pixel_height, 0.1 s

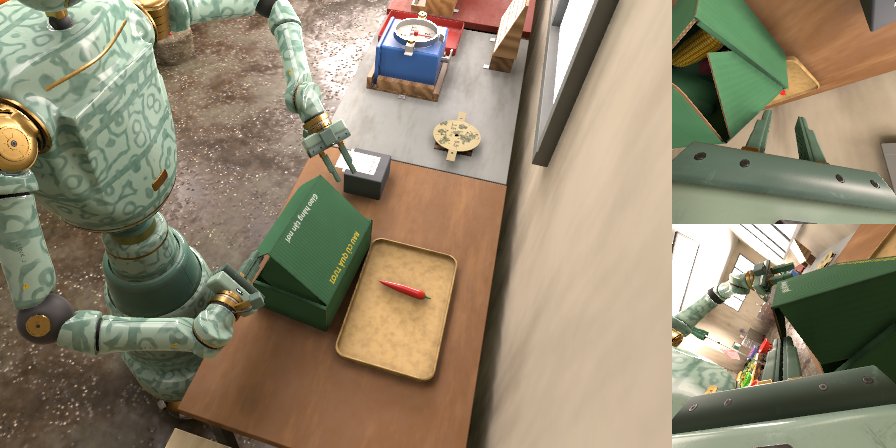R -168 937 696, 34 7 94, 67 68 -30, 2. L 30 915 944, 49 64 -59, 86 -24 45, 33. Base. Camera 1113, 1 76 65, 100 -1 0

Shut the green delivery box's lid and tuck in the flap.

R258260171493501485498 L352179209517516507505 B500500500
